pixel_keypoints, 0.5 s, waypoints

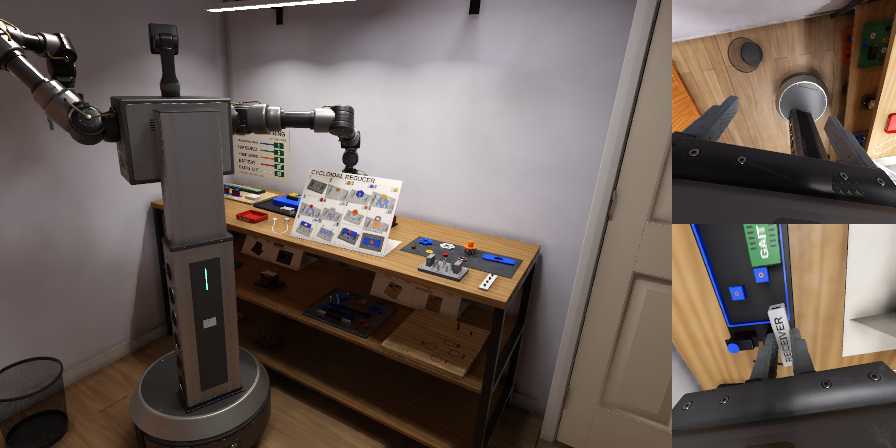R 58 -95 1970, -3 94 33, -45 28 -85, 17. L -994 -368 1623, -2 95 32, 82 -17 54, 110. Base. Camera 639, 2 -95 -32

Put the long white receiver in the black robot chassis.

R521440495520478492518479498 L230303500
